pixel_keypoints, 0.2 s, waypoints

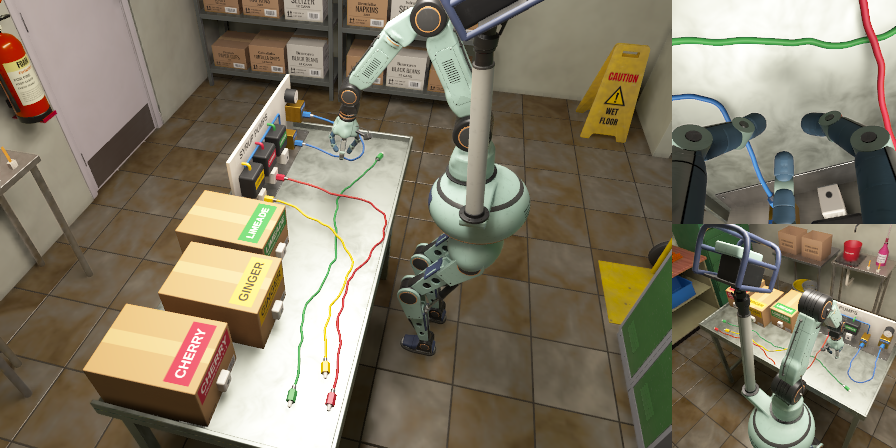R 23 -259 1777, -10 67 73, -91 23 -34, 34, tips 0 -26 147, 22 13 147, -22 13 147. Base. Camera 1154, 0 -72 -69

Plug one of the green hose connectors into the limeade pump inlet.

R517348508519387506507389511t500500500i500500500m500500500 B500500500
